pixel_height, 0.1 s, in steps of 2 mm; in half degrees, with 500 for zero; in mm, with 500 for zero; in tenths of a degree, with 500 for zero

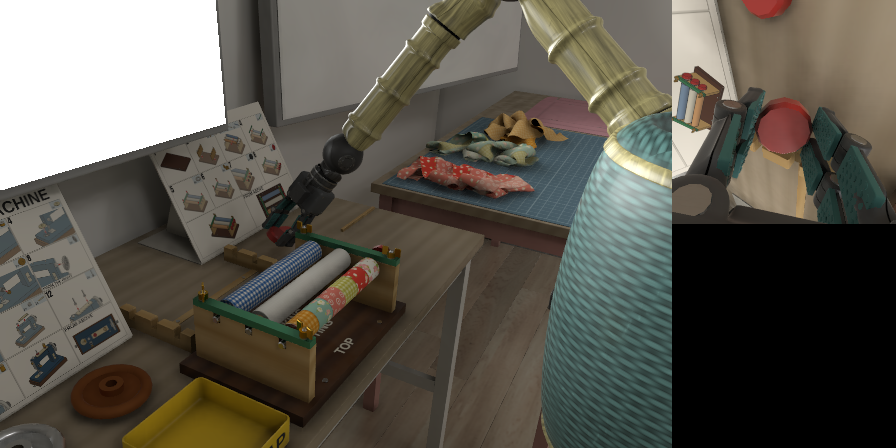R -98 591 1257, -57 82 2, 60 43 -67, 45. Base. Camera 1394, 2 41 91, 100 -4 0

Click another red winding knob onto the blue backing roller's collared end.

R284229404506483519491 B500500500
